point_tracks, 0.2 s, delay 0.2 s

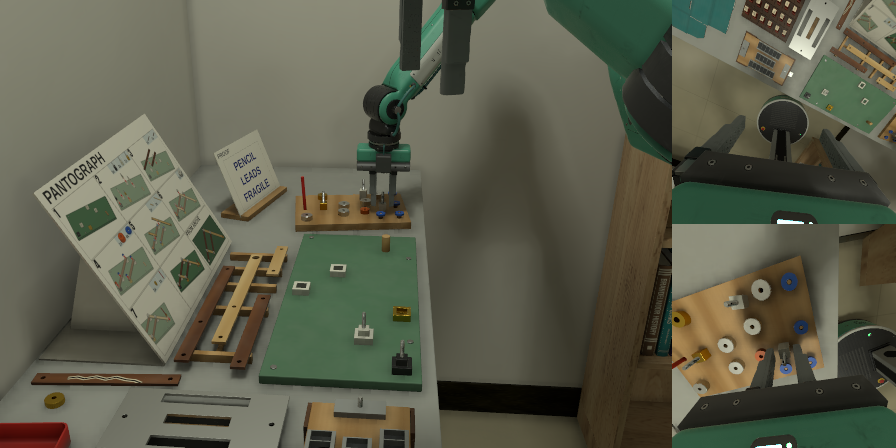R 100 -52 1462, 0 91 41, 100 2 -6, 27. L 91 -150 655, 1 92 40, -21 -39 90, 110. Base. Camera 1361, 0 -92 -40
0: (382.8, 145.6, 1.413)
1: (370.5, 198.6, 1.464)
2: (392.3, 199.1, 1.461)
10: (434.9, -67.1, 0.607)
11: (407.6, 56.6, 0.713)
12: (453.5, 81.0, 0.596)
base: (0.000, 0.000, 0.000)

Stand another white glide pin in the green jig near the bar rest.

0: (383.0, 146.7, 1.415)
1: (370.6, 199.6, 1.465)
2: (392.4, 200.1, 1.462)
10: (435.1, -67.2, 0.607)
11: (407.8, 56.5, 0.713)
12: (453.7, 81.1, 0.596)
